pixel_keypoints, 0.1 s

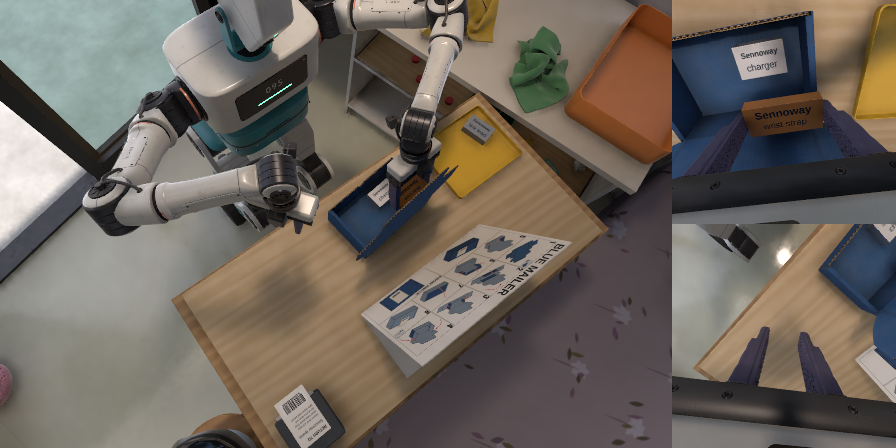R -107 0 930, -5 30 95, 95 30 -5, 40. L 190 -84 1078, 9 45 89, 75 -62 23, 97. Base. Camera 1113, 5 -30 -95

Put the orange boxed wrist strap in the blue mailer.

R447471500439493500464505500 L567424484579443485549483486 B500500500
